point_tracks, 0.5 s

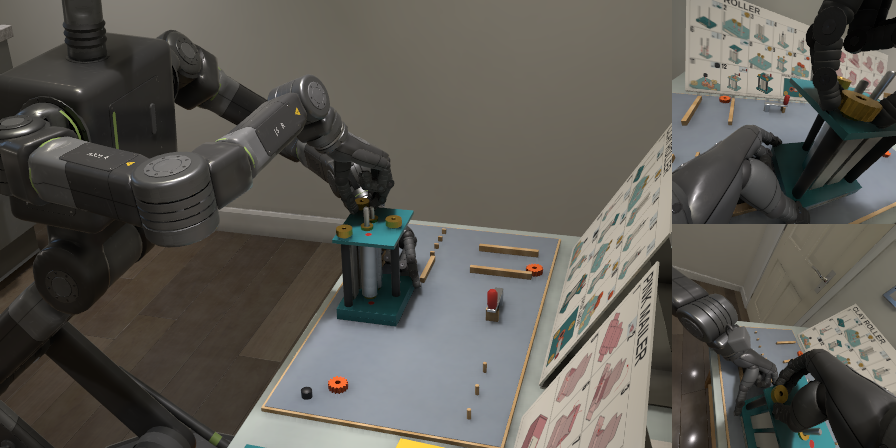R 43 -35 1520, 5 89 45, 90 -23 36, 17, tips 12 30 124, 23 63 125, 6 61 124, -9 40 59, -21 40 54. L 82 91 1579, -19 91 -36, -95 -8 31, 67, tips 16 8 124, 16 -104 124, 6 -45 63, -10 -43 56, -22 -42 51. Base. Camera 821, -6 -89 -45
0: (358.7, 132.2, 1.466)
1: (351.4, 204.1, 1.513)
2: (371.8, 199.0, 1.527)
3: (0.012, 0.030, 0.124)
4: (0.023, 0.063, 0.125)
5: (0.006, 0.061, 0.124)
6: (-0.009, 0.040, 0.059)
7: (-0.021, 0.040, 0.054)
10: (396.1, 212.5, 1.623)
11: (359.0, 274.7, 1.593)
12: (409.2, 279.8, 1.566)
13: (0.016, 0.008, 0.124)
14: (0.016, -0.104, 0.124)
15: (0.006, -0.045, 0.063)
16: (-0.010, -0.043, 0.056)
17: (-0.022, -0.042, 0.051)
base: (0.000, 0.000, 0.000)

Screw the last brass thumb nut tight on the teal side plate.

0: (357.6, 131.0, 1.469)
1: (354.9, 199.4, 1.527)
2: (367.4, 201.3, 1.518)
3: (0.018, 0.042, 0.121)
4: (0.022, 0.057, 0.123)
5: (0.006, 0.058, 0.123)
6: (-0.010, 0.042, 0.057)
7: (-0.021, 0.041, 0.052)
10: (396.3, 213.5, 1.624)
11: (363.2, 275.8, 1.591)
12: (404.7, 280.4, 1.569)
13: (0.018, -0.019, 0.127)
14: (0.014, -0.083, 0.129)
15: (0.006, -0.045, 0.062)
17: (-0.021, -0.041, 0.052)
